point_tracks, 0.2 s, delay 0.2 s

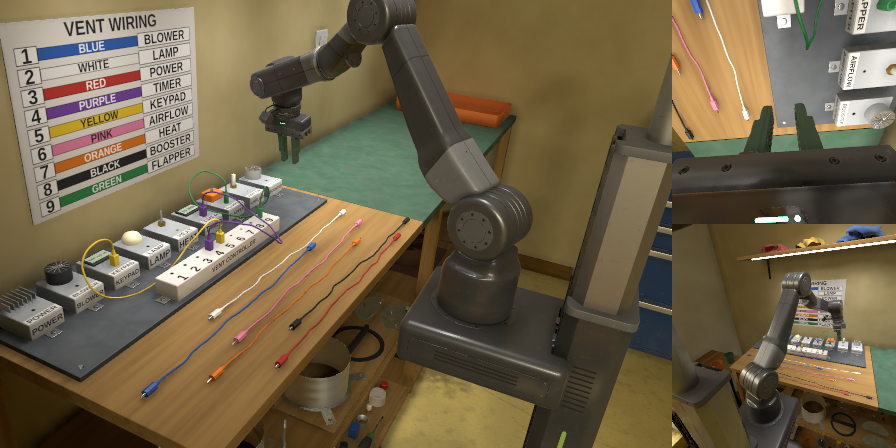R -121 -175 1507, 0 82 57, -89 -26 37, 23. Base. Camera 695, 7 -90 -43
0: (286.7, 113.6, 1.438)
1: (296.1, 157.9, 1.499)
2: (282.0, 154.5, 1.514)
base: (0.000, 0.000, 0.000)

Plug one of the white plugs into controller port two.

0: (307.1, 137.9, 1.444)
1: (322.6, 172.6, 1.529)
2: (308.5, 169.0, 1.545)
